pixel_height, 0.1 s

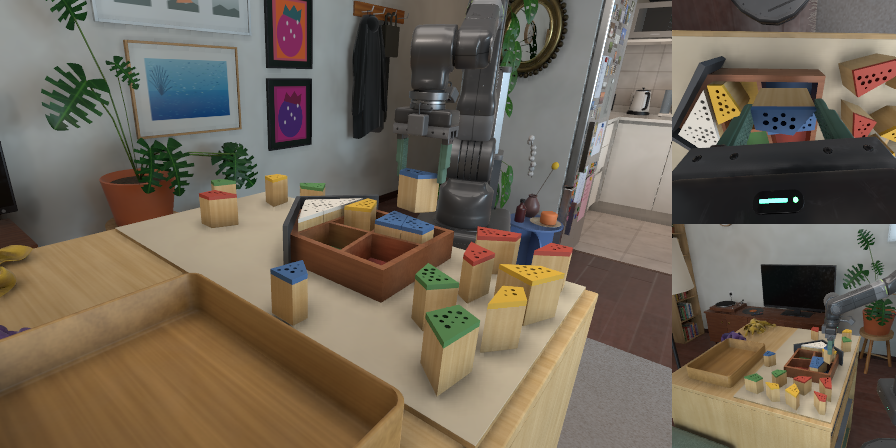R 169 183 790, 0 100 0, 81 0 -59, 73. Base. Camera 354, 1 35 94, 100 -2 0

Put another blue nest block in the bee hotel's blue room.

R420173169500501499490 B500500500
